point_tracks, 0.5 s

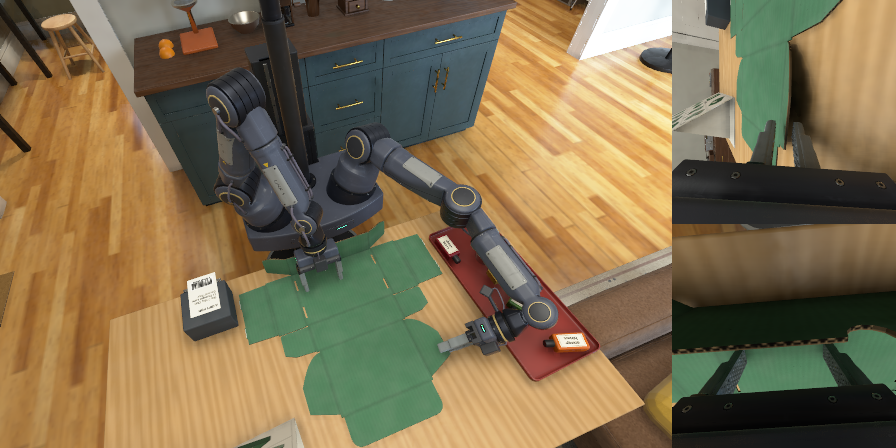R -36 160 1005, 15 79 60, 94 -31 17, 90. L 263 297 855, -82 46 35, 53 38 76, 19. Base. Camera 901, -6 -62 -78
0: (314.2, 247.9, 0.933)
1: (303.6, 286.2, 0.996)
2: (340.3, 273.0, 1.014)
10: (493.1, 329.1, 0.813)
11: (446.8, 347.5, 0.870)
12: (442.0, 345.7, 0.840)
base: (0.000, 0.000, 0.000)

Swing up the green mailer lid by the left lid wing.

0: (314.6, 250.0, 0.940)
1: (304.1, 287.7, 1.003)
2: (340.5, 274.6, 1.022)
10: (486.3, 332.5, 0.814)
11: (439.6, 350.4, 0.865)
12: (436.6, 349.5, 0.848)
